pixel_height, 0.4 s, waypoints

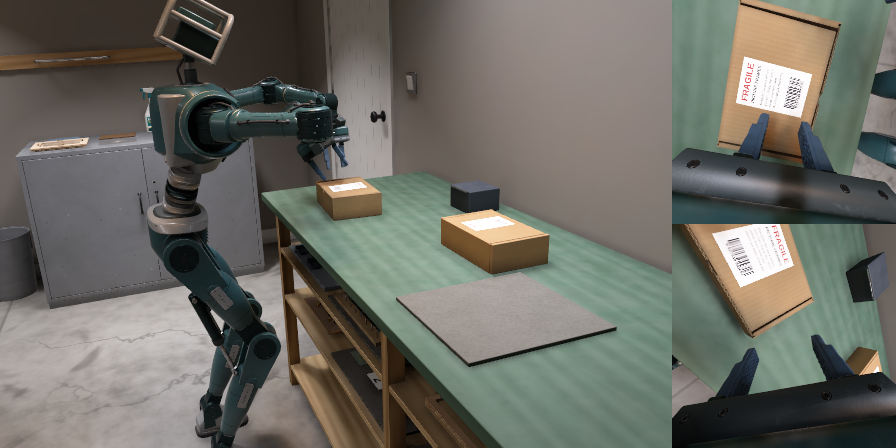R -27 392 1772, 52 85 13, 85 -52 2, 70. L -23 417 1954, 10 97 -23, -97 4 -24, 39. Base. Camera 560, -2 30 95, 100 5 0

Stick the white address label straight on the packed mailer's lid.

R333168169 L328153169500500500531 B500500500
